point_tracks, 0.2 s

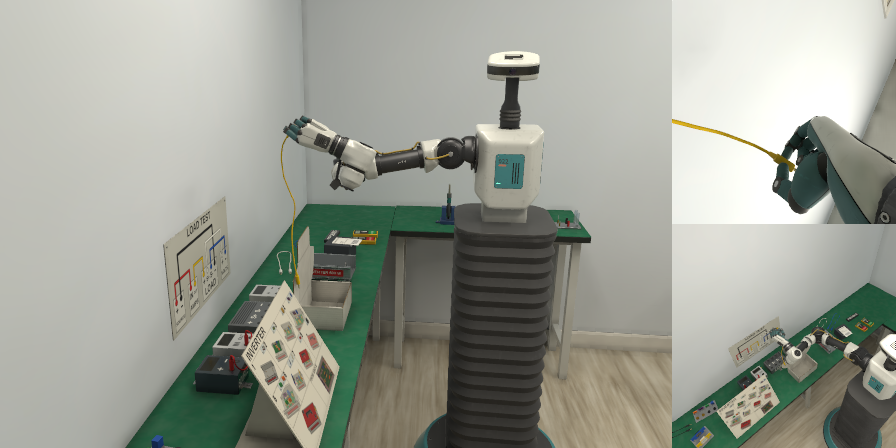R -133 -272 1765, -67 -46 58, -62 -8 -78, 0, tips 18 35 106, 19 55 108, 7 45 63, -10 43 56, -22 42 51. Base. Camera 920, -1 -96 -30
0: (316.1, 143.6, 1.696)
1: (290.8, 128.0, 1.773)
2: (286.0, 126.6, 1.757)
3: (0.018, 0.035, 0.106)
4: (0.019, 0.055, 0.108)
5: (0.007, 0.045, 0.063)
6: (-0.010, 0.043, 0.056)
7: (-0.022, 0.042, 0.051)
base: (0.000, 0.000, 0.000)

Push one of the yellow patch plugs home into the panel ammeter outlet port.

0: (316.0, 143.9, 1.693)
1: (290.6, 128.2, 1.770)
2: (285.8, 126.9, 1.754)
3: (0.020, 0.050, 0.098)
4: (0.023, 0.040, 0.097)
5: (0.006, 0.045, 0.064)
7: (-0.022, 0.041, 0.051)
